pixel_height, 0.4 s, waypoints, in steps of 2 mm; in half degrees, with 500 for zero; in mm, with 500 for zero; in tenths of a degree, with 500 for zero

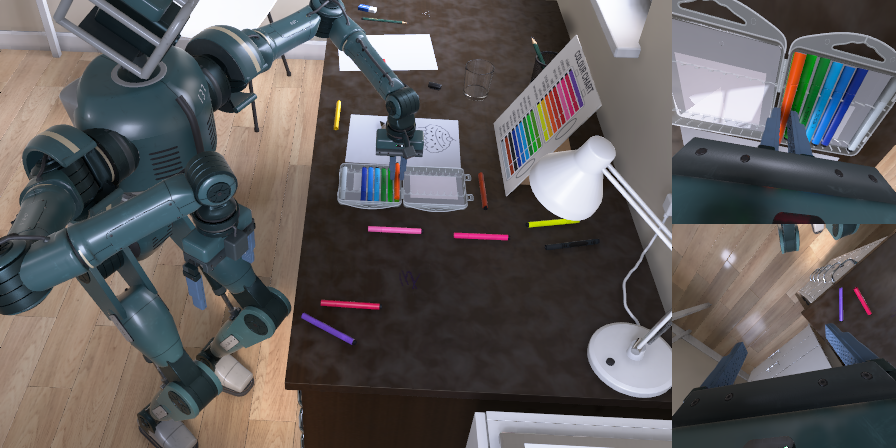R -174 873 774, -1 100 0, 55 1 83, 110. L 157 1151 1362, 1 100 0, -100 1 6, 12. Base. Camera 1937, 0 70 72, 100 -1 0

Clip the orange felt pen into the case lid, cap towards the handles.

R223277532500500499500 L396176388500500501495 B499500500
